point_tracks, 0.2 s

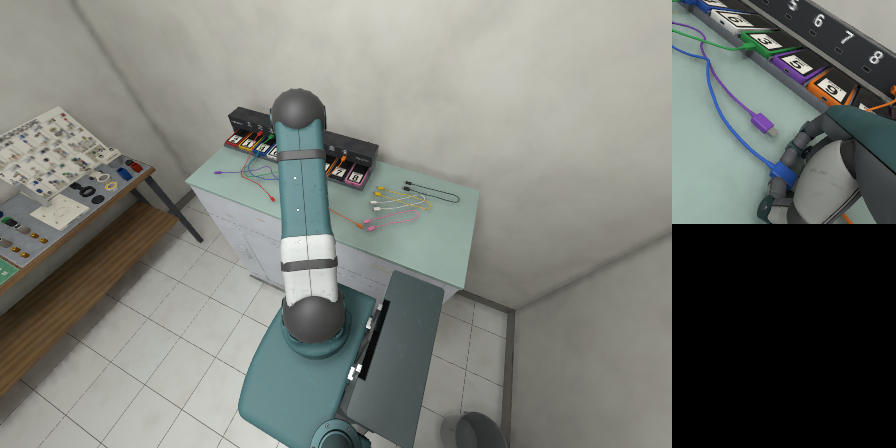R -118 -89 1026, -24 51 83, 22 -80 55, 7, tips 19 30 106, 19 61 108, 7 44 64. Base. Head -66 55. Camera 784, 0 -57 -82
0: (311.1, 182.6, 0.927)
1: (305.3, 203.9, 1.018)
2: (307.2, 198.8, 1.033)
3: (0.019, 0.030, 0.106)
4: (0.019, 0.061, 0.108)
5: (0.007, 0.044, 0.064)
base: (0.000, 0.000, 0.000)
head: (-1.151, 0.959)

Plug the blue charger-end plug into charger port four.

0: (306.4, 180.9, 0.929)
1: (306.6, 204.2, 1.019)
2: (306.9, 198.9, 1.035)
3: (0.019, 0.030, 0.107)
4: (0.019, 0.062, 0.108)
